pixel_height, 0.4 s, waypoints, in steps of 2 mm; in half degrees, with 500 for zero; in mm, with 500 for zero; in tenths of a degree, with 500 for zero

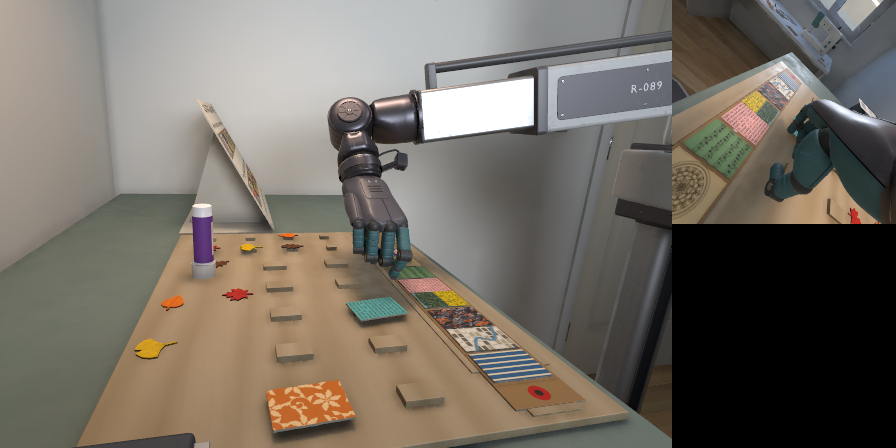R 77 206 526, 2 100 -1, 33 -2 -94, 29, tips 16 15 107, 16 81 107, 6 36 87, -9 31 78, -19 32 70. Base. Camera 1100, 1 26 97, 100 -5 0

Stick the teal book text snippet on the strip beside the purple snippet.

R378294445500496501501t500500500i500500500m500500499r500500500l501500500 B500500500
